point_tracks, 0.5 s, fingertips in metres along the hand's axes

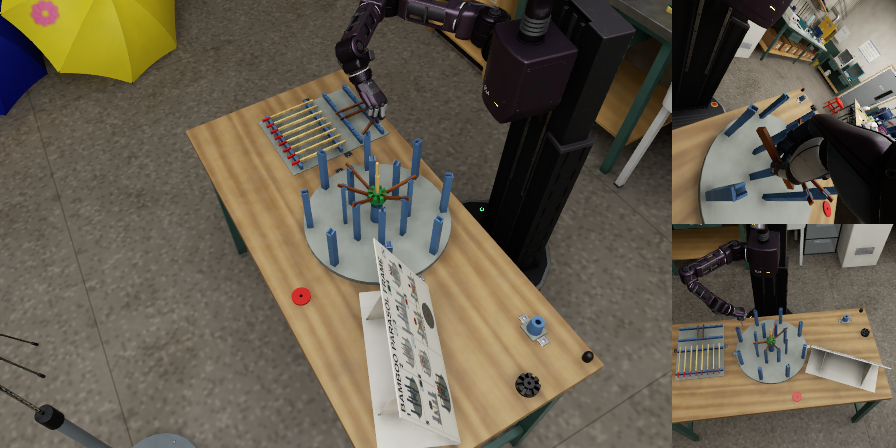R 112 -306 1536, -1 63 78, 70 56 -44, 3, tips 12 31 105, 20 46 106, 5 47 105, -8 35 52, -18 34 46. Base. Camera 1310, -6 -58 -81
0: (377.2, 81.1, 1.442)
1: (371.2, 114.2, 1.541)
2: (377.0, 117.9, 1.531)
3 thumb: (0.012, 0.031, 0.105)
4 index: (0.020, 0.046, 0.106)
5 middle: (0.005, 0.047, 0.105)
6 ring: (-0.008, 0.035, 0.052)
7 little: (-0.018, 0.034, 0.046)
base: (0.000, 0.000, 0.000)

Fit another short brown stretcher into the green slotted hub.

0: (386.7, 96.5, 1.328)
1: (384.1, 128.4, 1.432)
2: (390.1, 131.6, 1.424)
3 thumb: (0.012, 0.037, 0.103)
4 index: (0.019, 0.043, 0.105)
5 middle: (0.006, 0.045, 0.104)
6 ring: (-0.008, 0.035, 0.051)
